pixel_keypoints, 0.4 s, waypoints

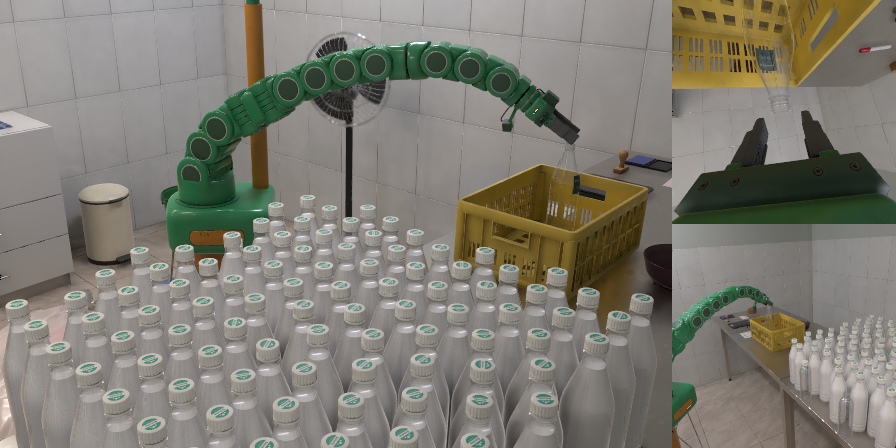R 571 -217 1743, 78 63 -3, 32 -36 87, 48. Camera 1606, 0 -93 -38

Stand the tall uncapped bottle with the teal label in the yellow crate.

R694322501733373503734363499
